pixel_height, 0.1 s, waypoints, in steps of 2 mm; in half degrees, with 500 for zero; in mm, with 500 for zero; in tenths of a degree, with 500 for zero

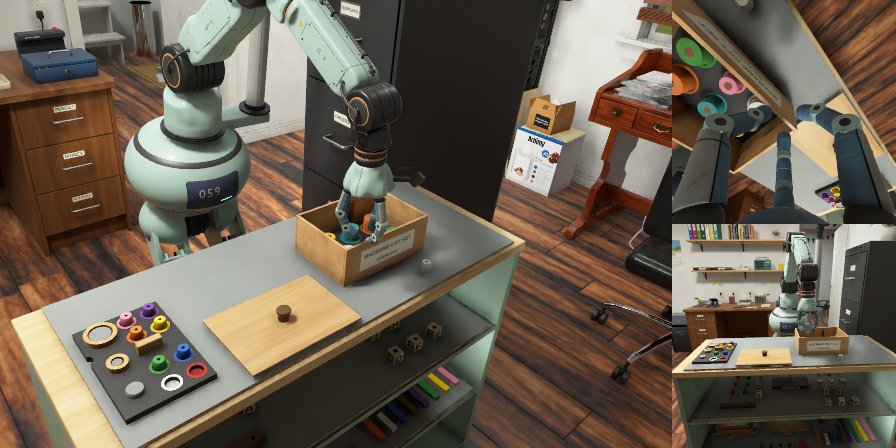R 95 570 922, 4 100 0, -52 2 -85, 33, tips 0 -24 147, 22 12 147, -21 12 147. Base. Camera 1506, 3 52 85, 100 -6 0

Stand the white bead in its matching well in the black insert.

R379228467499498500501t500500500i500500500m500500500 B500500500
